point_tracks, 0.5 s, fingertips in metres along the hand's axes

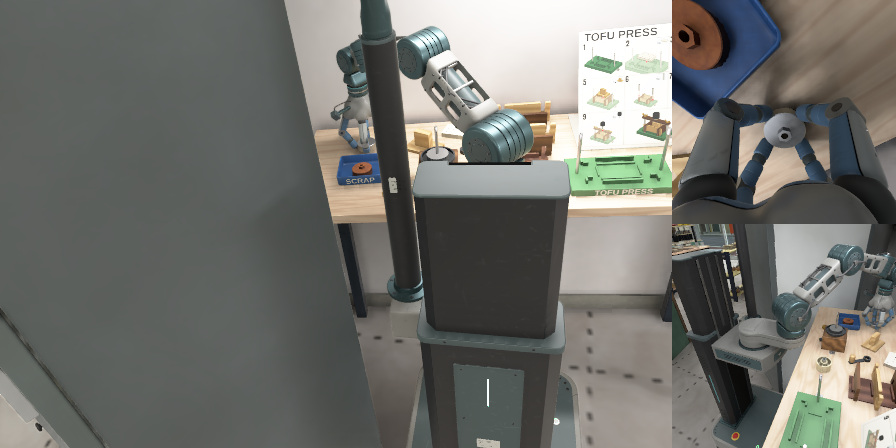R 90 -244 1688, 16 77 62, 4 -63 78, 50, tips 0 -33 157, 35 0 157, 0 35 157, -34 0 157. Base. Camera 891, -17 -77 -62
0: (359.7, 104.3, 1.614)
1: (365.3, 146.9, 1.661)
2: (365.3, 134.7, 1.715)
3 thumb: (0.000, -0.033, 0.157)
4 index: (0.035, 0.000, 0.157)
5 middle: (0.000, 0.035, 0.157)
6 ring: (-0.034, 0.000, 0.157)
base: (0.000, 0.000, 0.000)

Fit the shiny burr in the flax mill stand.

0: (358.4, 73.2, 1.542)
1: (363.0, 117.6, 1.595)
2: (365.6, 107.9, 1.637)
3 thumb: (0.000, -0.016, 0.151)
4 index: (0.011, 0.000, 0.147)
5 middle: (0.000, 0.010, 0.147)
6 ring: (-0.010, 0.000, 0.146)
